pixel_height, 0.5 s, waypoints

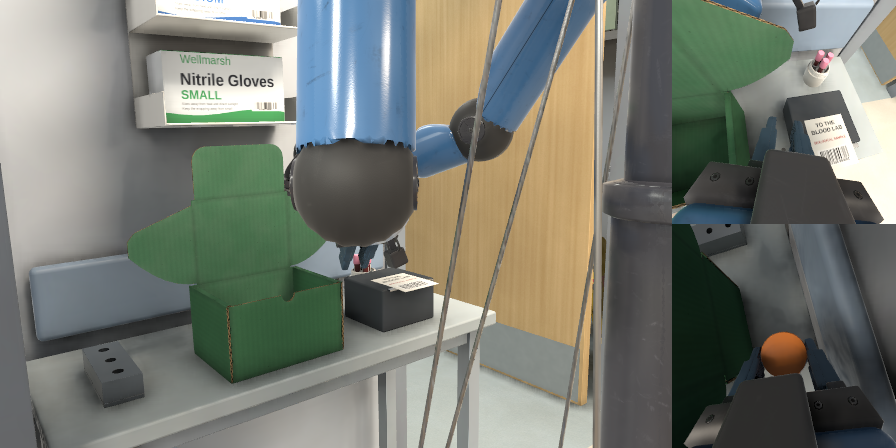R -135 230 974, -41 87 -28, -51 3 86, 58. L 24 207 890, -18 71 68, 97 0 26, 23. Base. Camera 333, 0 16 99, 100 3 0

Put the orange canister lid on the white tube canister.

R348224151504543497490 L353258126500500500500 B500500500
